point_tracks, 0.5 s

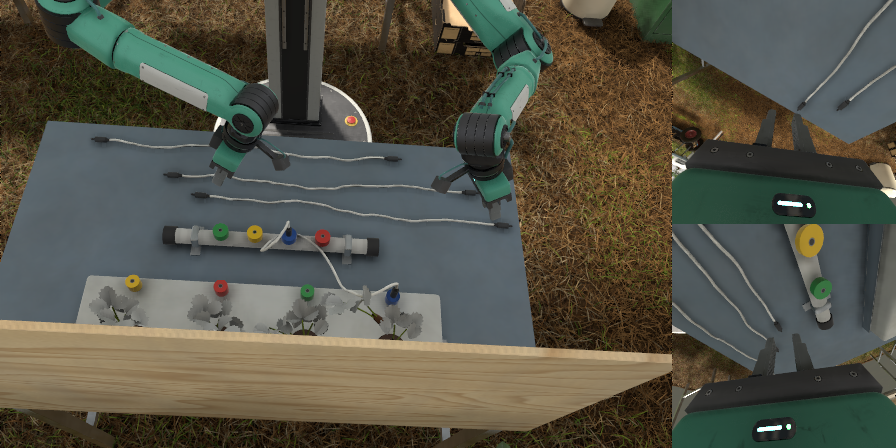R -230 -101 1163, -42 46 78, -31 74 -60, 25. L 306 -32 1136, 29 57 77, -24 -73 64, 25. Base. Camera 1122, 7 -47 -88
0: (238.0, 138.4, 1.069)
1: (225.8, 165.3, 1.177)
2: (216.3, 180.7, 1.149)
10: (484.4, 167.2, 1.044)
11: (485.6, 198.6, 1.150)
12: (495.0, 214.7, 1.122)
base: (0.000, 0.000, 0.000)

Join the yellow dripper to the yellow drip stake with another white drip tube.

0: (239.7, 150.9, 1.112)
1: (211.3, 166.1, 1.207)
2: (205.6, 183.3, 1.183)
10: (481.8, 176.3, 1.111)
11: (500.5, 197.0, 1.209)
12: (504.7, 214.5, 1.184)
